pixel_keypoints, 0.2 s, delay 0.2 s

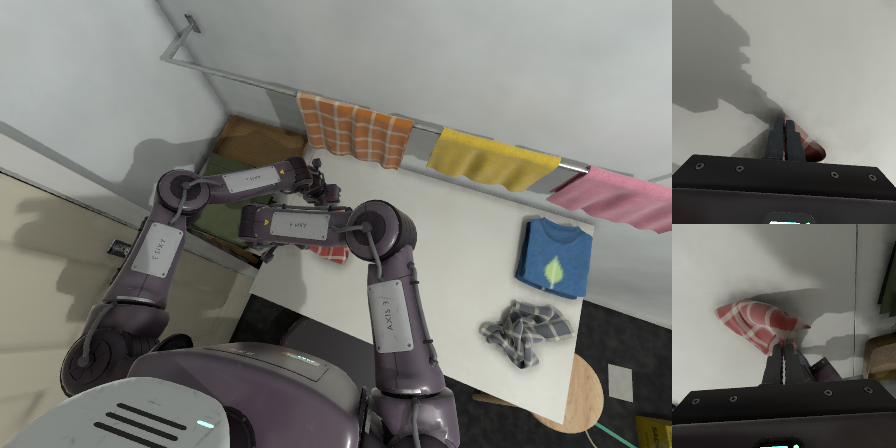R -85 22 904, 29 3 96, -80 -55 26, 3. L -10 -69 1046, 35 27 90, 93 0 -37, 2. Base. Camera 988, -9 -32 -94

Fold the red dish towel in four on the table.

R453509500476515497466504502 L482450500500469498492469502 B500500500
